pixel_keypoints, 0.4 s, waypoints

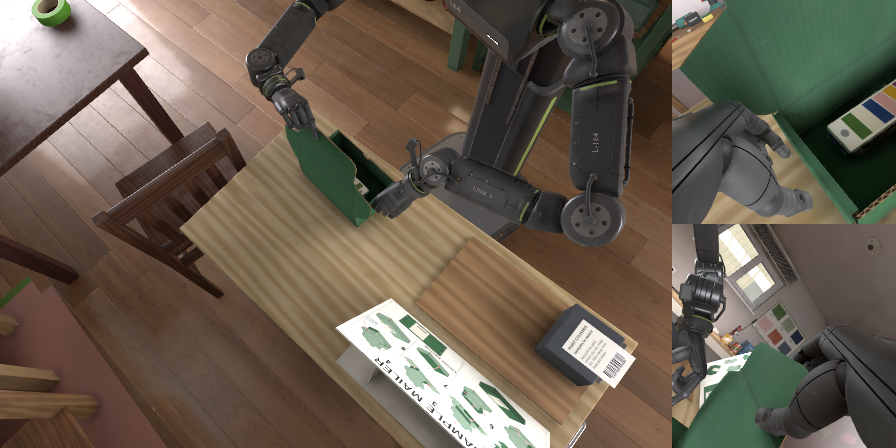R -55 -200 1018, 41 87 27, 33 13 -93, 21, tips 15 17 105, 12 63 105, 5 36 62, -8 34 56, -18 33 50. L 115 -53 1100, -6 13 99, 83 -54 12, 24, tips 12 -12 105, 13 -60 105, 5 -36 62, -8 -33 55, -18 -33 50. Base. Camera 1071, -11 -38 -92

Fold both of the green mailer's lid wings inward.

R471284531475367505484363518t494500499i501497500r500500500l501500499 L556451500553459499540472500t501493499i500500500m500500500r500500500l500500500 B500500500
